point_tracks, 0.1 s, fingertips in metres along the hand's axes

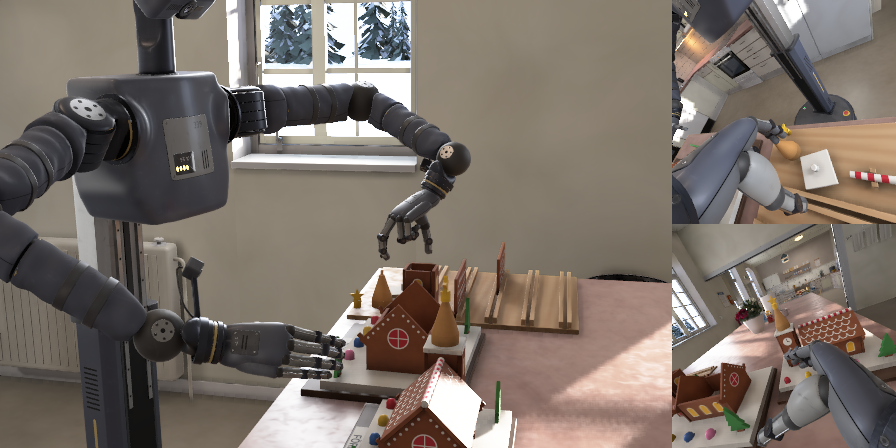R -45 184 1281, 58 27 77, 81 -9 -58, 96, tips 15 -12 123, 21 106 124, 4 106 125, -13 107 122, -28 104 102. L 153 58 1857, 3 98 22, 95 -9 31, 86, tips 15 4 124, 24 -98 125, 7 -97 125, -10 -40 66, -22 -39 60. Base. Camera 1480, -2 -98 -22
0: (252.3, 331.9, 1.189)
1: (275.1, 346.5, 1.314)
2: (336.3, 345.9, 1.247)
3 thumb: (0.015, -0.012, 0.123)
4 index: (0.021, 0.106, 0.124)
5 middle: (0.004, 0.106, 0.125)
6 ring: (-0.013, 0.107, 0.122)
7 little: (-0.028, 0.104, 0.102)
10: (405.2, 195.2, 1.831)
11: (428.0, 247.1, 1.874)
12: (382.9, 252.2, 1.841)
13 thumb: (0.015, 0.004, 0.124)
14 index: (0.024, -0.098, 0.125)
15 middle: (0.007, -0.097, 0.125)
16 ring: (-0.010, -0.040, 0.066)
17 little: (-0.022, -0.039, 0.060)
base: (0.000, 0.000, 0.000)

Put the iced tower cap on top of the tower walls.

0: (252.3, 332.5, 1.188)
1: (275.1, 347.0, 1.314)
2: (336.4, 346.4, 1.247)
10: (402.9, 212.0, 1.851)
11: (426.4, 264.6, 1.883)
12: (378.9, 266.8, 1.871)
13 thumb: (0.015, 0.004, 0.125)
14 index: (0.023, -0.097, 0.126)
